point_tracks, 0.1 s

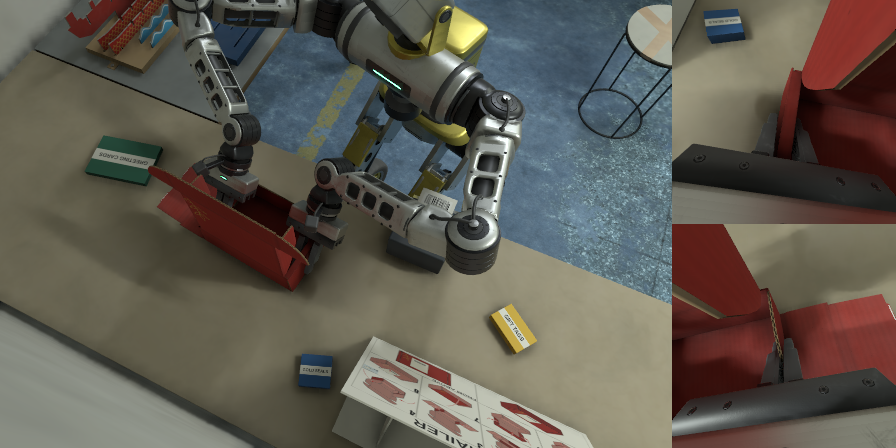R -253 -16 1089, -32 82 49, -85 -47 24, 3. L -68 83 1029, -32 85 41, -85 -45 28, 19. Base. Camera 990, -1 -43 -90
0: (231.3, 168.1, 1.031)
1: (223.7, 218.1, 1.086)
2: (215.5, 213.2, 1.092)
10: (319.7, 213.0, 0.979)
11: (294.2, 258.4, 1.034)
12: (310.0, 267.4, 1.024)
base: (0.000, 0.000, 0.000)

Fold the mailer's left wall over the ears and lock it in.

0: (232.5, 171.7, 1.045)
1: (224.6, 220.3, 1.102)
2: (217.3, 216.1, 1.106)
10: (320.3, 216.0, 1.000)
11: (295.9, 261.8, 1.051)
12: (311.3, 270.4, 1.039)
